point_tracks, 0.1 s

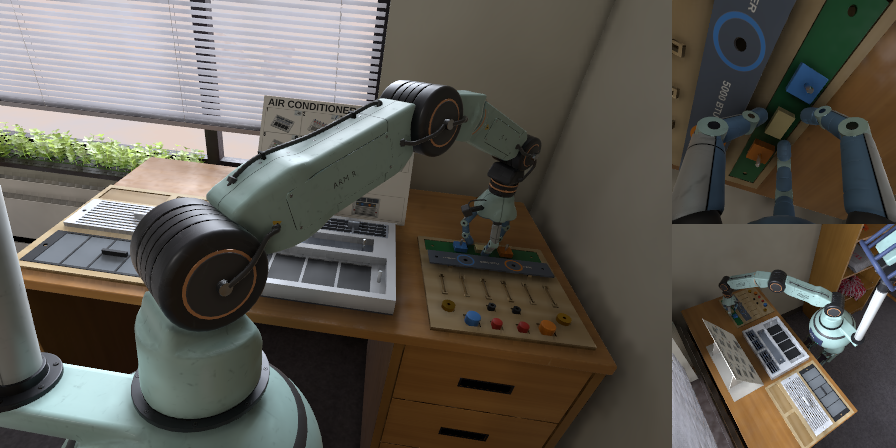R 362 51 965, -7 83 55, 10 -54 84, 44, tips 0 -30 147, 26 15 146, -26 15 147. Base. Camera 562, 7 -84 -54
0: (496.3, 201.6, 0.899)
1: (484.6, 251.4, 0.938)
2: (479.0, 236.2, 0.991)
3: (0.000, -0.030, 0.147)
4: (0.026, 0.015, 0.146)
5: (-0.026, 0.015, 0.147)
base: (0.000, 0.000, 0.000)

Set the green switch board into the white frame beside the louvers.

0: (496.0, 202.4, 0.900)
1: (484.3, 251.9, 0.940)
2: (478.8, 237.0, 0.992)
3: (0.000, -0.028, 0.147)
4: (0.024, 0.014, 0.146)
5: (-0.024, 0.014, 0.146)
